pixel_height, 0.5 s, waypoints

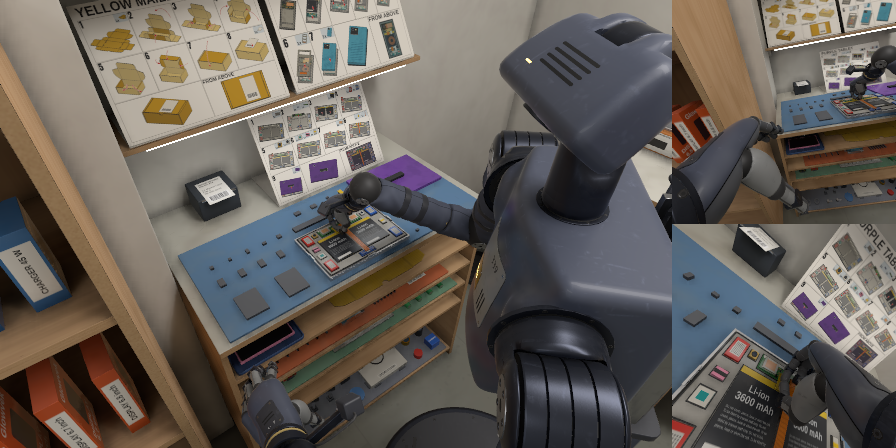R -25 790 881, 0 100 0, -54 0 84, 0, tips 17 40 107, 19 52 108, 7 43 74, -10 40 66, -21 39 59. L -93 672 354, 16 83 53, 71 27 -64, 96, tips 15 12 123, 21 -106 124, 4 -106 125, -13 -107 122, -28 -104 102. Camera 817, -2 66 75, 100 4 0

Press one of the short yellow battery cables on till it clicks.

R337234010500500500500t501506496i501493496m500500496r500500495l501501496 L292394145500500500500
